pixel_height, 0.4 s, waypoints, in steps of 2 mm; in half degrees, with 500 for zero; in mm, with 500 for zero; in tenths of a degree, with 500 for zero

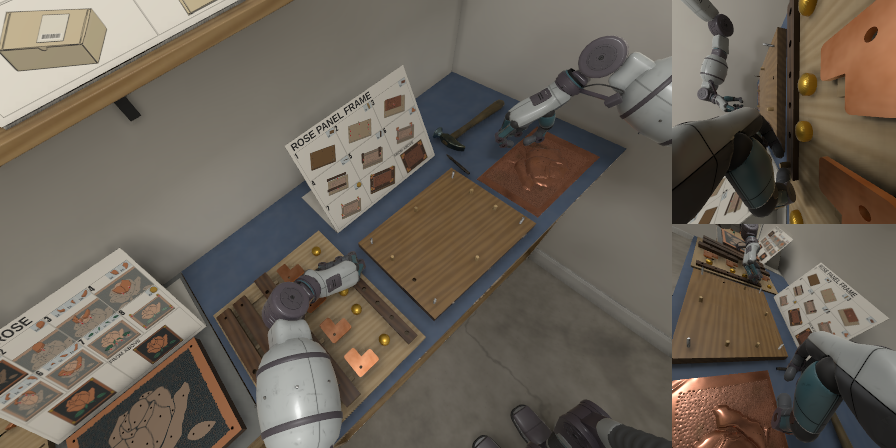R 394 699 646, 0 100 0, -100 0 0, 12, tips 25 36 133, 26 81 135, 8 55 93. L -121 776 366, -13 65 75, -99 0 -16, 9, tips 24 -38 133, 26 -79 135, 9 -55 93. Base. Camera 1607, -14 84 53, 99 16 0

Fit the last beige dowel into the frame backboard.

R516144454500500500499t500500500i500500500m501500500 L338260415500500500493t500495500i500505500m500500500 B500500500
